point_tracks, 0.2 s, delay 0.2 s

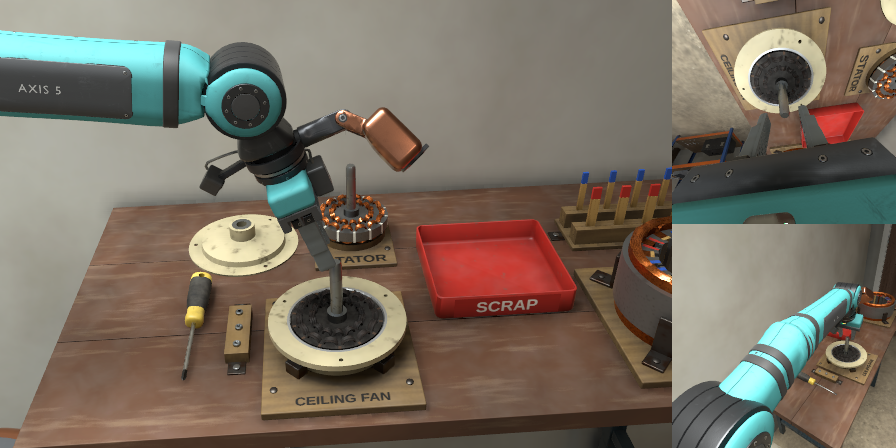R -17 30 842, 36 76 54, -14 -53 84, 40. Camera 639, -3 -84 -53
0: (282.0, 168.6, 0.777)
1: (324.0, 261.4, 0.817)
2: (317.8, 234.1, 0.867)

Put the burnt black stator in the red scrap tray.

0: (284.2, 173.7, 0.781)
1: (325.8, 265.9, 0.821)
2: (319.5, 238.5, 0.871)
